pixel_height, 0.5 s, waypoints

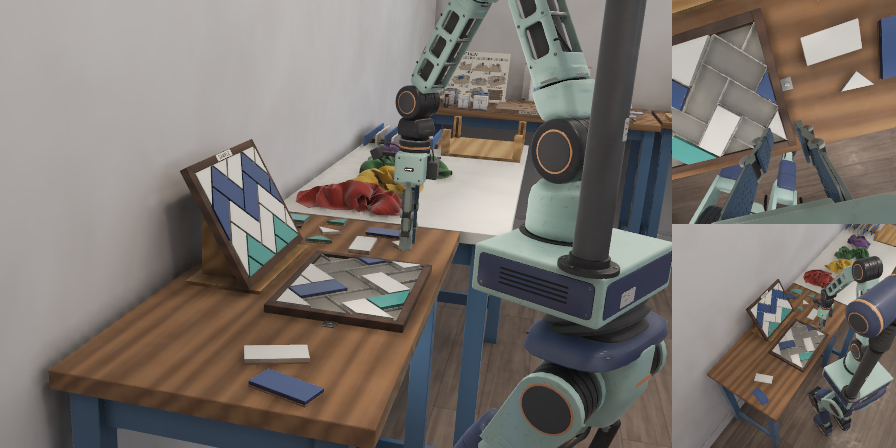R 170 478 1538, 0 100 0, 26 0 97, 40. Base. Camera 554, 1 29 96, 100 -4 0

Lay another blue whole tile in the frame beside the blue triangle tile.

R407235076500501501501 B538433501
